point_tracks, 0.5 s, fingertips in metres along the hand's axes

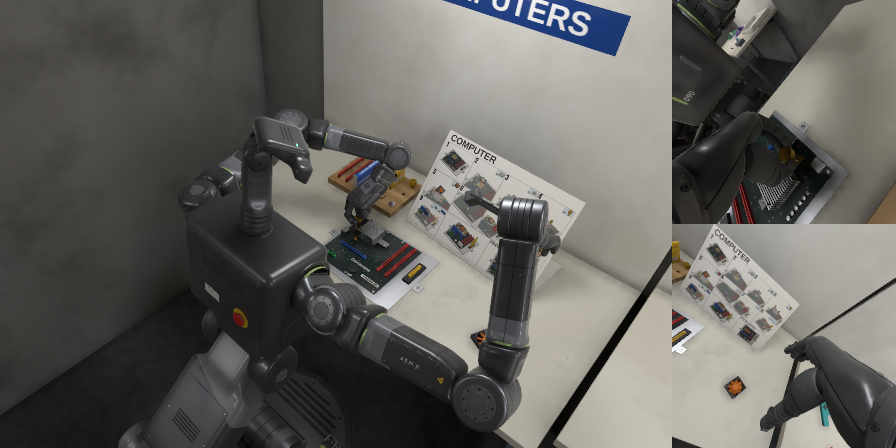R 361 74 1049, -1 72 69, 69 -50 53, 96, tips 15 -12 123, 21 106 124, 4 106 125, -13 107 122, -28 104 102. L 69 -22 1532, -1 72 69, 89 -30 33, 18, tips 15 -31 124, 24 -64 125, 6 -65 125, -10 -43 56, -22 -42 51. Base. Camera 1110, 1 -72 -69
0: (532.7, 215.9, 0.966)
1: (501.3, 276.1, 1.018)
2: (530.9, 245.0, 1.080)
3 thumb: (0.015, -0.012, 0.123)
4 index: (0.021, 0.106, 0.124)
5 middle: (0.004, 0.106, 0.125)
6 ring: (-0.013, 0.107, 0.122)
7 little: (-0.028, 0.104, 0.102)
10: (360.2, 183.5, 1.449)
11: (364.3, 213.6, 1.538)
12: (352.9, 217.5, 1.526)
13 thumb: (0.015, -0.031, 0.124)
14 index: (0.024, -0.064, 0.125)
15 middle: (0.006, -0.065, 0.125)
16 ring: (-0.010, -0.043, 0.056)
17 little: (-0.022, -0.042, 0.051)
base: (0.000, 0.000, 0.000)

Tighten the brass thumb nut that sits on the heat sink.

0: (533.0, 216.2, 0.966)
1: (501.6, 276.4, 1.018)
2: (531.2, 245.3, 1.080)
10: (360.8, 184.6, 1.446)
11: (363.6, 212.6, 1.541)
12: (353.9, 220.4, 1.517)
13 thumb: (0.015, -0.027, 0.124)
14 index: (0.024, -0.068, 0.125)
15 middle: (0.006, -0.068, 0.125)
